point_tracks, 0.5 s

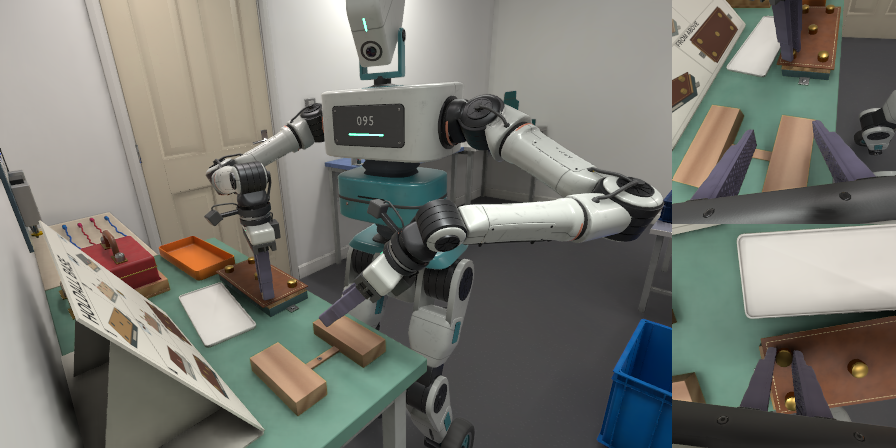R -156 149 824, 7 94 34, -38 -29 88, 22. L 6 153 683, -56 58 59, 49 -33 80, 76. Base. Camera 1281, -7 -94 -34
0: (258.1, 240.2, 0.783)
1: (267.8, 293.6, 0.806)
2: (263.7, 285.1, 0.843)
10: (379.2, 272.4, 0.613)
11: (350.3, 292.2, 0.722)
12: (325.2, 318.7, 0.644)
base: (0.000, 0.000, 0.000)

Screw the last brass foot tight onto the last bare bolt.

0: (257.7, 240.7, 0.783)
1: (259.5, 292.8, 0.813)
2: (271.1, 286.7, 0.835)
10: (379.0, 272.5, 0.613)
11: (350.1, 292.3, 0.722)
12: (324.9, 318.8, 0.644)
